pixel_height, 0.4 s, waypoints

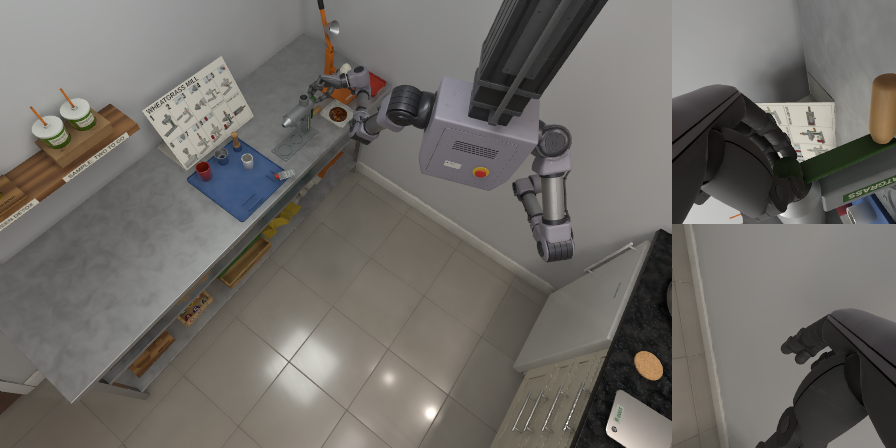R 908 1418 892, 31 92 -23, 0 24 97, 96, tips 15 -12 123, 26 105 124, 5 106 125, -16 106 122, -40 102 103. L -5 1303 1305, -63 40 -67, 73 2 -68, 15, tips 17 -34 123, 22 -64 125, 5 -64 125, -12 -43 56, -28 -41 51. Base. Camera 1475, 6 88 46, 100 -7 0

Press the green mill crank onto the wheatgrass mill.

R521198057t500500500i500500500r500500500 L311100170499499501485t505457474i498525490m500524489r500500500l500500500
